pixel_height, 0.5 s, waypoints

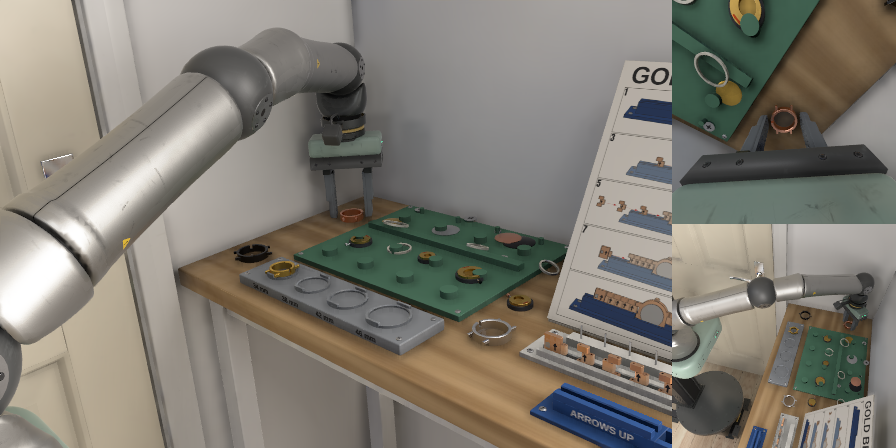R -11 393 1107, 0 100 0, -99 0 11, 45. Camera 404, -3 35 94, 100 9 0

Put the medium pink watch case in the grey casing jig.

R350205014500500500488
